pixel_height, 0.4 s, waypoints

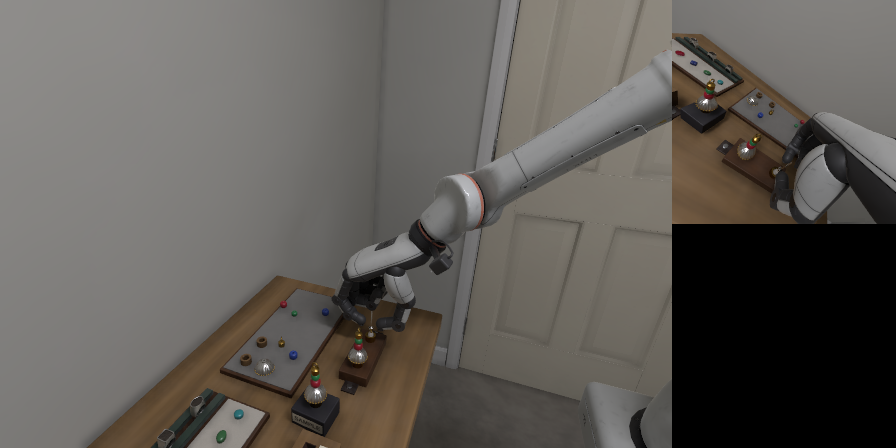R 69 452 585, 0 100 0, -92 0 39, 6, tips 24 46 155, 25 87 157, 9 61 104, -14 57 92, -30 55 82. Camera 497, 0 39 92, 100 -1 0

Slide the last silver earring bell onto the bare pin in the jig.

R367305091500497500513t500491500i499509500m500500501r500500501l500500501
